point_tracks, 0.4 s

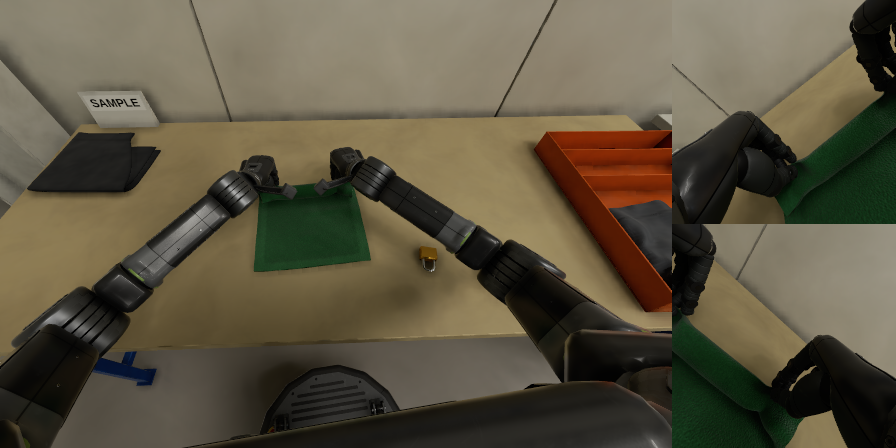R 0 -130 752, -15 27 95, -29 -93 22, 0, tips 17 36 124, 21 48 125, 7 49 126, -12 47 121, -28 48 109. L -168 -110 736, 4 24 97, -4 97 -24, 0, tips 16 -34 124, 22 -50 126, 4 -47 125, -12 -47 122, -28 -49 109. Base. Head -8 52. Camera 585, 0 -59 -81
0: (342.9, 153.3, 0.638)
1: (336.2, 179.0, 0.750)
2: (334.1, 172.5, 0.754)
3: (0.017, 0.036, 0.124)
4: (0.021, 0.048, 0.125)
5: (0.007, 0.049, 0.126)
6: (-0.012, 0.047, 0.121)
7: (-0.028, 0.048, 0.109)
10: (258.3, 161.6, 0.620)
11: (272.0, 185.6, 0.734)
12: (272.7, 178.6, 0.739)
13: (0.016, -0.034, 0.124)
14: (0.022, -0.050, 0.126)
15: (0.004, -0.047, 0.125)
16: (-0.012, -0.047, 0.122)
17: (-0.028, -0.049, 0.109)
base: (0.000, 0.000, 0.000)
head: (-0.140, 0.909)

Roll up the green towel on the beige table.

0: (345.2, 167.5, 0.622)
1: (337.0, 182.8, 0.740)
2: (334.9, 175.8, 0.740)
3: (0.020, 0.072, 0.106)
4: (0.019, 0.028, 0.115)
5: (0.005, 0.040, 0.120)
10: (258.7, 176.2, 0.604)
11: (271.8, 189.6, 0.723)
12: (272.3, 182.1, 0.724)
13: (0.020, -0.069, 0.108)
14: (0.018, -0.029, 0.115)
15: (0.005, -0.037, 0.120)
16: (-0.012, -0.048, 0.121)
